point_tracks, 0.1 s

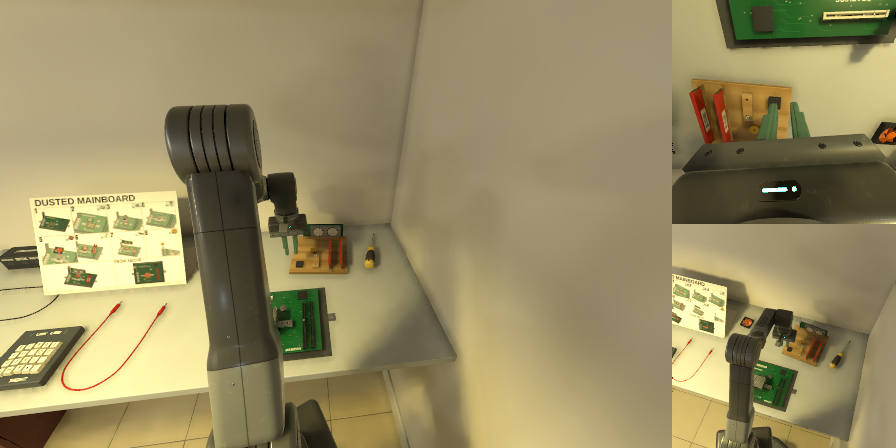R -143 84 839, 0 83 56, -98 10 -14, 17. Base. Camera 651, 0 -82 -57
0: (286.4, 217.8, 0.772)
1: (296.1, 248.5, 0.842)
2: (284.4, 249.8, 0.837)
base: (0.000, 0.000, 0.000)

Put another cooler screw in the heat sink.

0: (303.8, 214.2, 0.808)
1: (311.7, 244.2, 0.877)
2: (300.6, 244.6, 0.876)
